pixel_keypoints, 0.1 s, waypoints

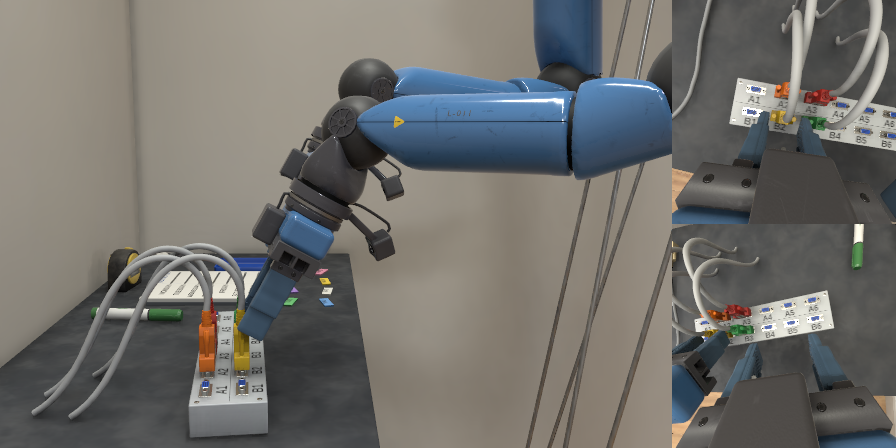R -69 27 857, -49 87 1, -13 -9 99, 60. L -86 99 728, -49 87 9, -13 -17 98, 37. Camera 317, 0 -99 -17

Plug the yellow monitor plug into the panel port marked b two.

R491406499446538500442526500 L493457498437594497438615497
